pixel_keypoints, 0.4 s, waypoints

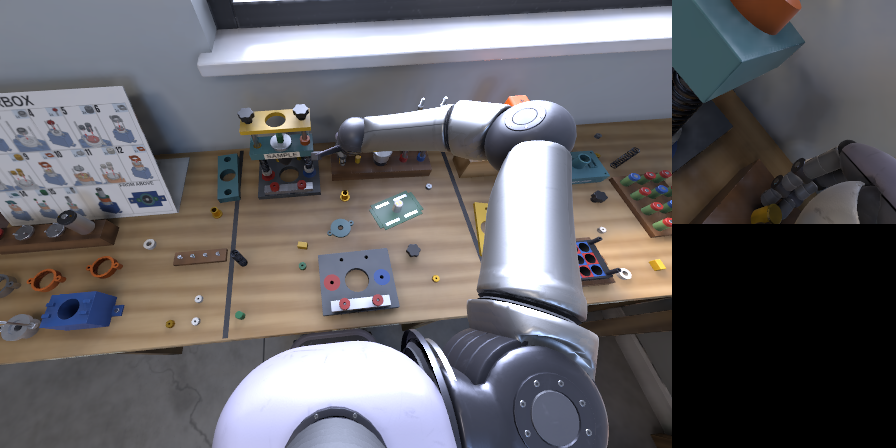R 17 -182 729, 0 45 89, -10 -89 45, 12, tips 13 26 105, 20 50 106, 5 51 105, -9 34 56. Base. Head -6 63. Camera 614, 0 -45 -89

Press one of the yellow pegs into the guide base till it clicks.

R506347490506402495504394488t500506498i500496499m500497499r500500497 B500500500 E500499
